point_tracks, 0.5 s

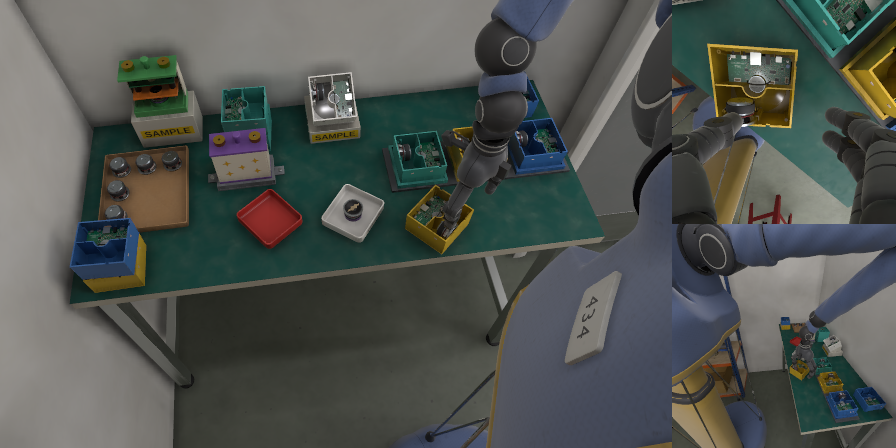R 267 -46 1074, 1 52 85, 66 -65 38, 96, tips 0 -61 177, 15 57 178, -15 59 178. Base. Camera 980, -1 -52 -85
0: (480.4, 163.4, 0.971)
1: (450.8, 218.6, 1.052)
2: (483.4, 182.2, 1.096)
3: (0.000, -0.061, 0.177)
4: (0.015, 0.057, 0.178)
5: (-0.015, 0.059, 0.178)
base: (0.000, 0.000, 0.000)

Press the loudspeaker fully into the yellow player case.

0: (479.7, 171.4, 0.992)
1: (450.3, 225.0, 1.072)
2: (482.9, 188.7, 1.117)
4: (0.015, 0.059, 0.178)
5: (-0.015, 0.060, 0.178)
